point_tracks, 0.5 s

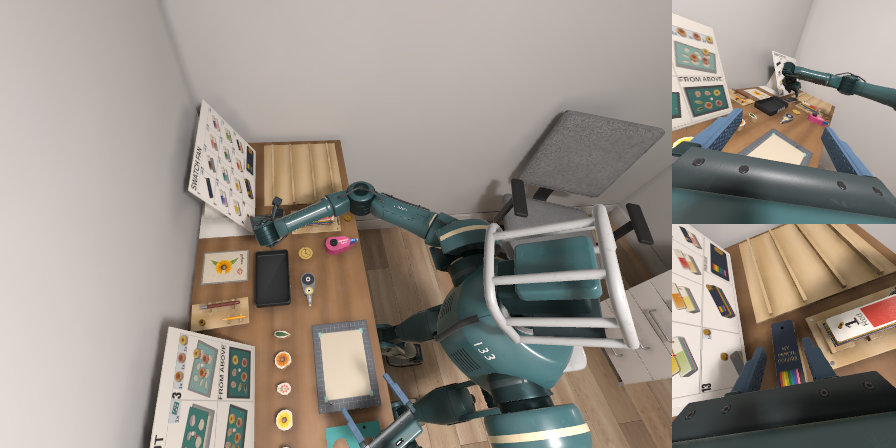R -212 -20 1126, -6 -23 97, 100 6 7, 51. L 71 391 732, -57 -67 48, 82 -49 29, 110. Base. Camera 1004, 7 -55 -83
0: (269.6, 225.2, 1.009)
1: (264.2, 216.5, 1.123)
2: (284.6, 217.8, 1.128)
10: (401.5, 447.5, 0.674)
11: (388.3, 376.7, 0.750)
12: (343.0, 413.6, 0.713)
base: (0.000, 0.000, 0.000)

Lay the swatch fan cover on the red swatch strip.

0: (270.4, 224.0, 1.033)
1: (264.8, 215.7, 1.147)
2: (284.8, 216.8, 1.152)
